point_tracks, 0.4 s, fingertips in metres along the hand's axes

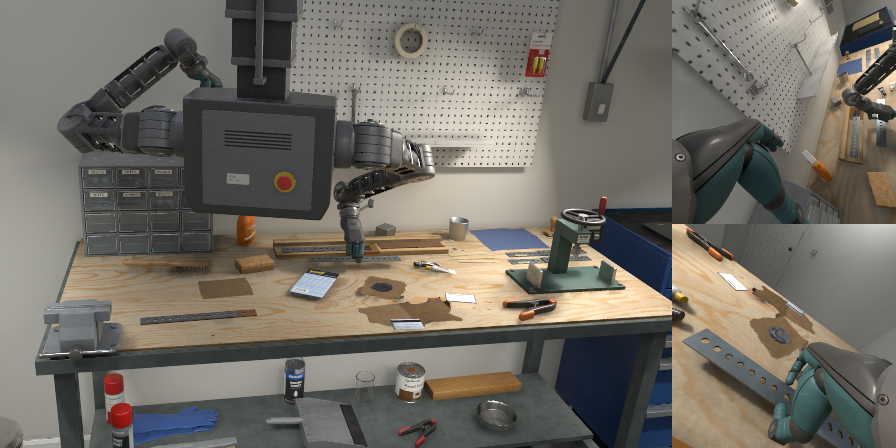R 62 118 2141, -6 93 36, 20 36 -91, 18, tips 18 23 107, 17 68 108, 6 44 64, -10 42 57. L -375 -341 1982, -6 93 35, -52 27 -81, 96, tips 15 12 123, 21 -106 124, 4 -106 125, -13 -107 122. Base. Camera 877, 6 -94 -35
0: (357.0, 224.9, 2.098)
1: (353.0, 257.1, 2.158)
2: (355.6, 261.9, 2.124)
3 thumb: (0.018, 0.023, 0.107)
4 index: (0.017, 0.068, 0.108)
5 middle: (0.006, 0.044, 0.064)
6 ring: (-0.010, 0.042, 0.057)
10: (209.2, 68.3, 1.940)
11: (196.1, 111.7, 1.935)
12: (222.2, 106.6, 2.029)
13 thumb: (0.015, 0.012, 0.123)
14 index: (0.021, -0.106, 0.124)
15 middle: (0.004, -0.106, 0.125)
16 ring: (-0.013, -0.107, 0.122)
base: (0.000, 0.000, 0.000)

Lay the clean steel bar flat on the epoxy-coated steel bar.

0: (357.3, 220.6, 2.094)
1: (353.8, 253.9, 2.147)
2: (355.4, 256.8, 2.127)
3 thumb: (0.018, 0.035, 0.102)
4 index: (0.019, 0.057, 0.103)
5 middle: (0.006, 0.045, 0.062)
6 ring: (-0.010, 0.043, 0.056)
10: (209.3, 68.3, 1.940)
11: (196.2, 111.7, 1.936)
12: (222.3, 106.6, 2.030)
